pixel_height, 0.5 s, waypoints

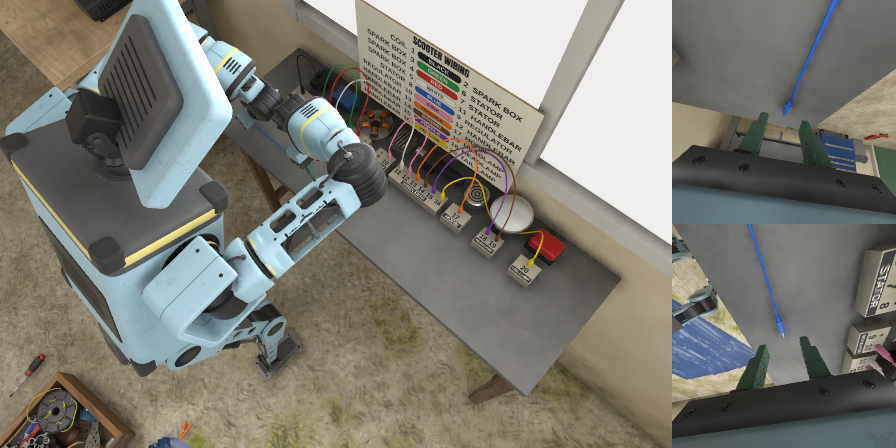R -144 1115 658, 22 95 -21, 72 -1 70, 44. L -370 1146 882, -46 77 44, -69 1 -73, 44. Base. Camera 1189, -9 91 41, 100 10 0

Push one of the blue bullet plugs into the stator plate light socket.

R322170073498498500500 L248115037500501502500 B500500500
